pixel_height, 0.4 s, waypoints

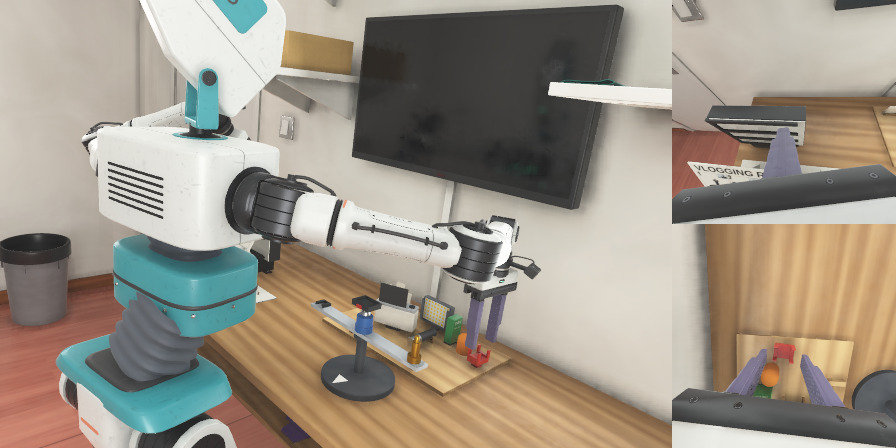R 383 522 1042, 0 100 0, -81 0 -59, 62. L -232 270 1494, 39 74 54, 79 3 -61, 0. Base. Camera 600, 2 26 97, 100 -9 0

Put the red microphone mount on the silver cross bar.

R477356031500499500500 L249172330 B500500500
